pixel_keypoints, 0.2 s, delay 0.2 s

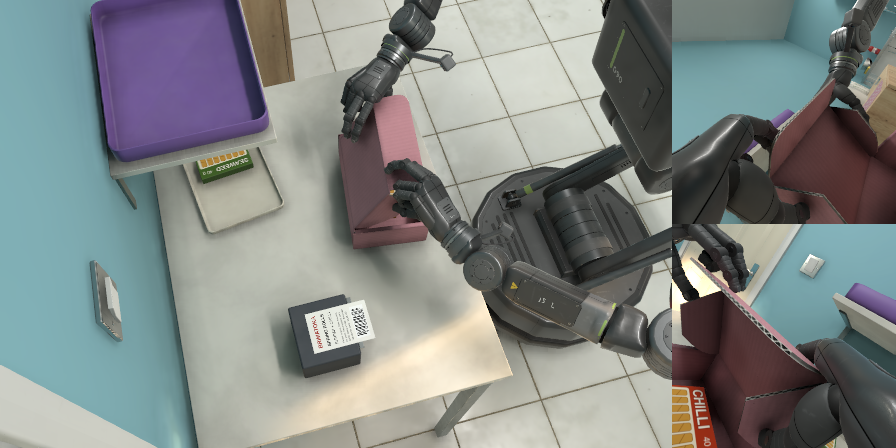R 52 -187 1318, -28 81 52, -53 32 -79, 63, tips 15 8 124, 24 85 125, 7 85 125, -10 40 66, -21 39 60. L 110 -64 1208, -72 -19 67, 15 89 42, 62, tips 16 -9 125, 24 -88 126, 7 -85 125, -10 -40 66, -21 -39 59. Base. Camera 1249, -2 -44 -90

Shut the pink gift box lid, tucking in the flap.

R543270505535349502511357509t500502499i500500500m500500500r500500500l501500499 L617466507563477504559419506t501501500i501504500m500500500r500500500l500500500 B500500500
